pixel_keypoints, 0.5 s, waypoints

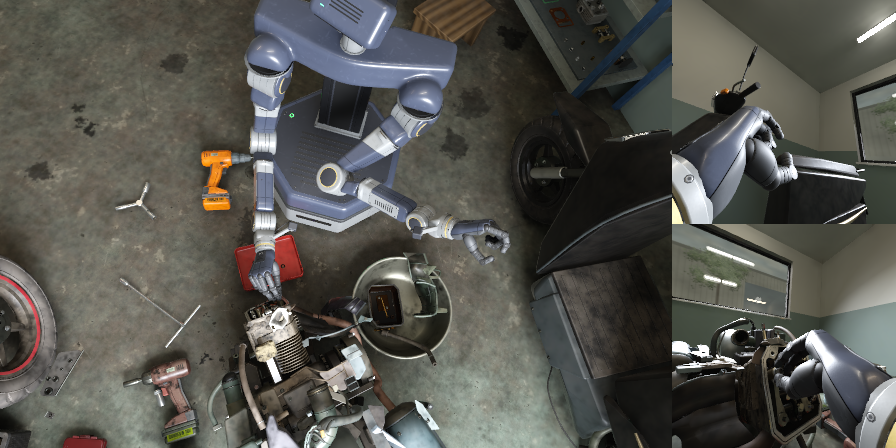R -173 209 1289, 34 93 14, -27 24 -93, 4, tips 15 37 124, 24 58 125, 6 54 124, -10 40 59, -21 41 54. L 399 82 1060, 57 77 -28, -50 59 63, 12, tips 18 -28 106, 17 -66 108, 6 -43 74, -10 -40 66, -22 -39 60. Base. Camera 1641, 11 -37 -92

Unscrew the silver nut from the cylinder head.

R426549500440604496441606502t501517494i498493498m500495498r499502497l500501497 L630492500657555502668542498t500500500i500500500m500499499r500500500l500500500 B500500500
